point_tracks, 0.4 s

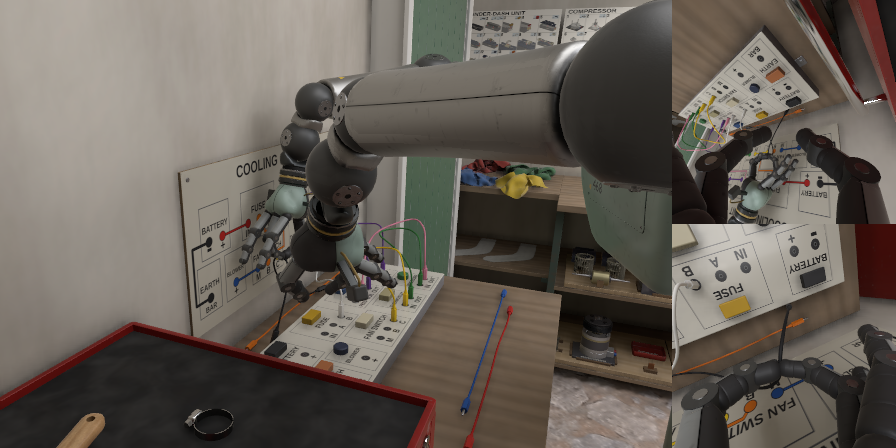R -108 69 1055, -16 98 6, -59 -5 -81, 0, tips 0 -12 129, 23 78 145, 0 2 132, -23 78 145. L -26 92 753, -13 64 76, -93 19 -32, 23, tips 0 21 145, 23 -103 129, 0 -20 146, -23 -102 129. Base. Camera 544, 1 -96 -29
0: (290.0, 197.7, 1.048)
1: (283.7, 257.9, 1.063)
2: (276.9, 258.0, 1.047)
3: (0.000, -0.012, 0.129)
4: (0.023, 0.078, 0.145)
5: (0.000, 0.002, 0.132)
6: (-0.023, 0.078, 0.145)
10: (327.3, 235.8, 0.662)
11: (302.0, 292.2, 0.746)
12: (331.1, 285.2, 0.760)
13: (0.000, 0.021, 0.145)
14: (0.023, -0.103, 0.129)
15: (0.000, -0.020, 0.146)
16: (-0.023, -0.102, 0.129)
base: (0.000, 0.000, 0.000)

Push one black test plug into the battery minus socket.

0: (295.6, 152.7, 1.025)
1: (283.7, 214.5, 1.020)
2: (277.1, 212.0, 1.003)
3: (0.000, -0.004, 0.125)
5: (0.000, -0.011, 0.122)
10: (327.4, 235.8, 0.662)
11: (302.1, 292.2, 0.746)
12: (331.2, 285.1, 0.760)
13: (0.000, 0.022, 0.144)
14: (0.023, -0.102, 0.129)
15: (0.000, -0.019, 0.146)
16: (-0.023, -0.101, 0.129)
